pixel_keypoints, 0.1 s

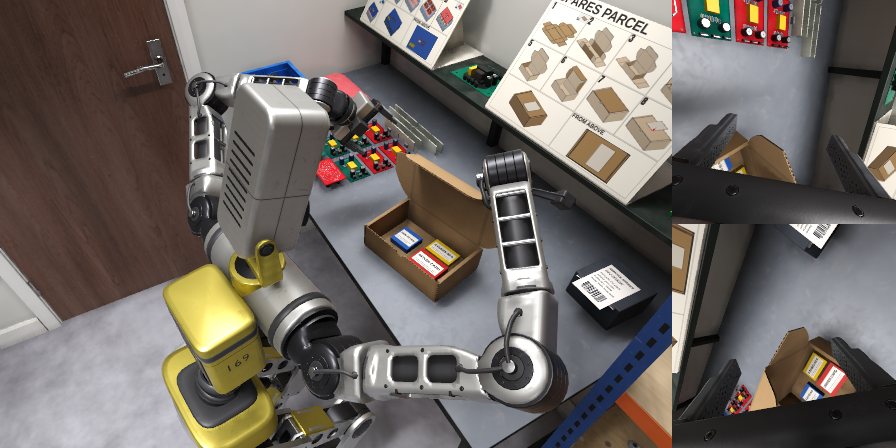R 337 -27 866, 39 24 89, -13 97 -20, 100. L 99 -220 1123, 63 27 73, 69 -62 -37, 100. Base. Camera 876, -3 -70 -71

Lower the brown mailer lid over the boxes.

R678459509688436501676526517 L514334500559333502530391496 B500500500
